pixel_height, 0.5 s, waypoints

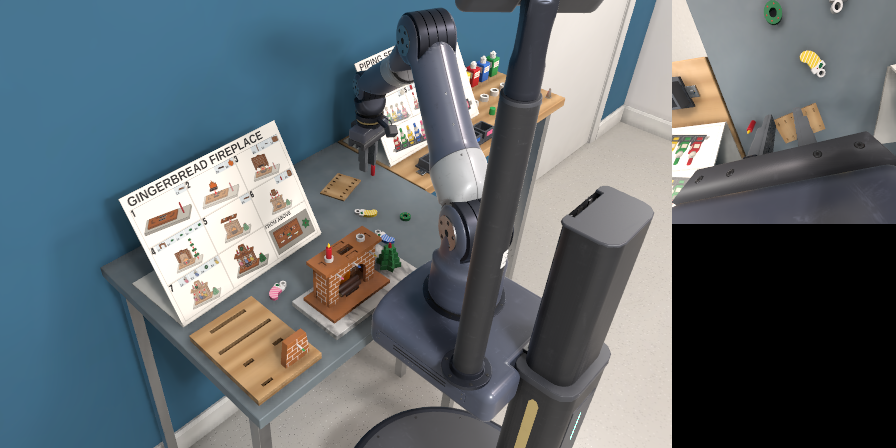R 84 959 1416, 0 100 0, -59 0 -81, 28. Base. Camera 1060, 0 63 77, 100 0 0

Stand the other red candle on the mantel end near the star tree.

R372151075500525500500 B500500500
